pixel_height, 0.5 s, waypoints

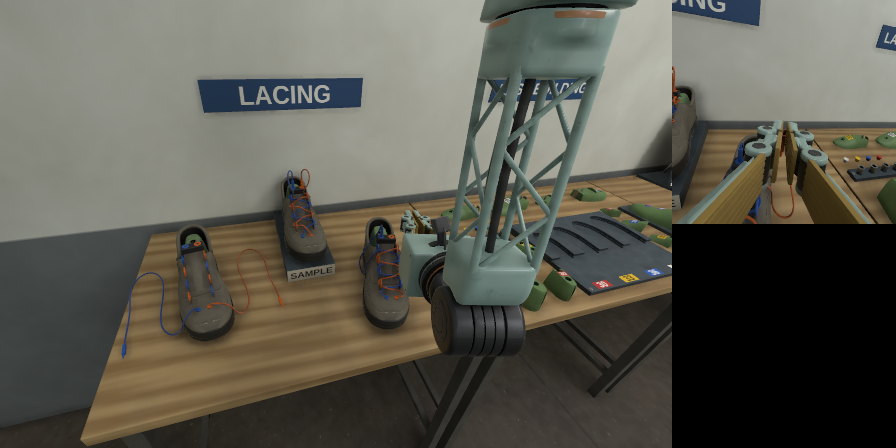R 187 379 578, 1 21 98, 100 0 -1, 5. Camera 585, 2 56 83, 100 -3 0

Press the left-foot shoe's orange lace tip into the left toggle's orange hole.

R395223190524496500495
